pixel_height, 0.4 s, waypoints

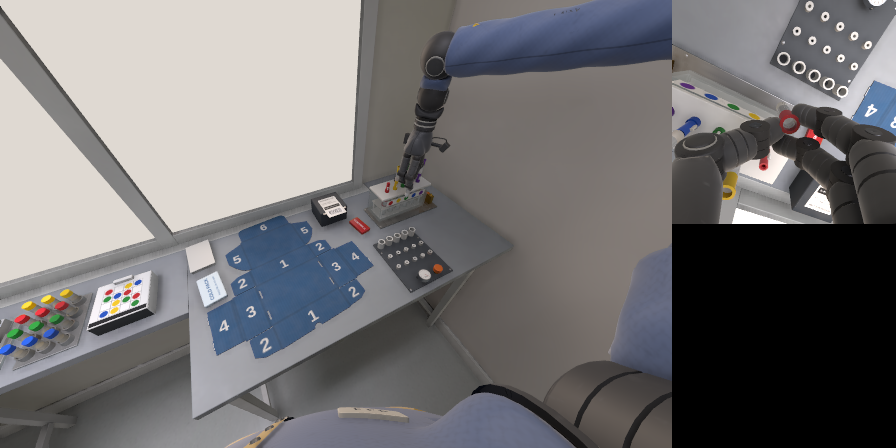R 251 443 653, -3 100 -6, -63 -6 -77, 0, tips 0 -10 174, 15 16 178, -15 -1 173. Base. Camera 669, 0 71 71, 100 0 0

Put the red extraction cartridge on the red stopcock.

R394160271496475501501t500524486i500470485m500488493
